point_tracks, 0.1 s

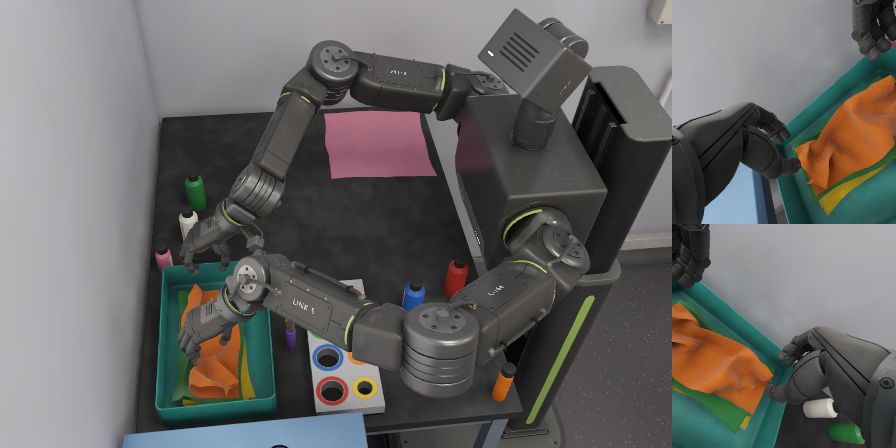R -233 79 1248, -4 68 73, -99 6 -11, 36, tips 12 15 104, 18 63 105, 3 64 105, -11 64 102, -23 65 92. L -211 196 1142, -4 68 73, 99 -6 11, 30, tips 13 -18 104, 17 -60 105, 3 -60 105, -11 -61 102, -23 -63 92. Base. Camera 1107, 3 -68 -73
0: (200.7, 221.5, 1.160)
1: (223.2, 265.4, 1.251)
2: (192.2, 267.4, 1.245)
3: (0.012, 0.015, 0.104)
4: (0.018, 0.063, 0.105)
5: (0.003, 0.064, 0.105)
6: (-0.011, 0.064, 0.102)
7: (-0.023, 0.065, 0.092)
10: (201.1, 296.9, 1.054)
11: (223.8, 338.9, 1.145)
12: (193.8, 341.4, 1.139)
13: (0.013, -0.018, 0.104)
14: (0.017, -0.060, 0.105)
15: (0.003, -0.060, 0.105)
16: (-0.011, -0.061, 0.102)
17: (-0.023, -0.063, 0.092)
base: (0.000, 0.000, 0.000)

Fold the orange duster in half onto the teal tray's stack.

0: (195.2, 227.8, 1.167)
1: (215.2, 271.7, 1.258)
2: (184.2, 272.9, 1.250)
3: (0.013, 0.015, 0.105)
6: (-0.010, 0.064, 0.102)
10: (195.9, 301.2, 1.063)
11: (217.1, 343.3, 1.153)
12: (187.1, 345.4, 1.147)
14: (0.018, -0.060, 0.105)
